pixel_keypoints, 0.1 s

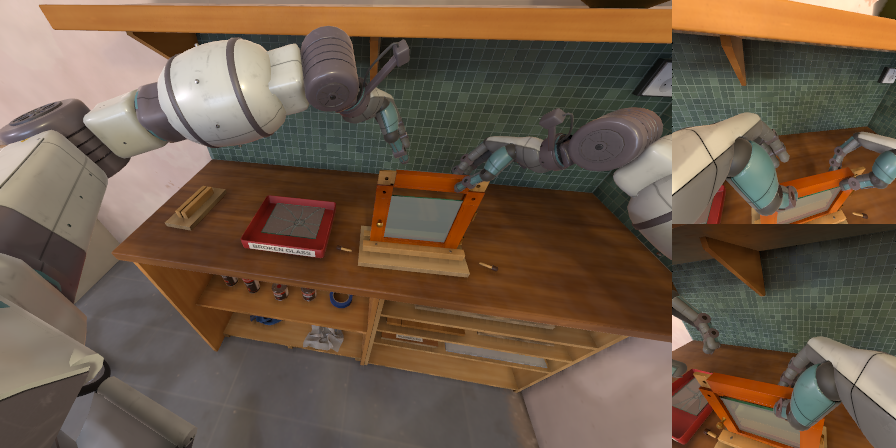R 301 -104 594, -57 53 62, 13 -69 71, 13, tips 21 41 153, 29 74 154, 6 75 154. L 148 -170 554, 57 65 51, -13 68 -72, 41, tips 21 -27 153, 30 -88 155, 6 -88 155. Base. Head 22 43. Camera 606, 0 -73 -69

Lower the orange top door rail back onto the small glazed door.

R671383504623439511621433496t505545478i500467483m501482491 L539337546564412546563395534t500498500i500505500m500505500 B500500500
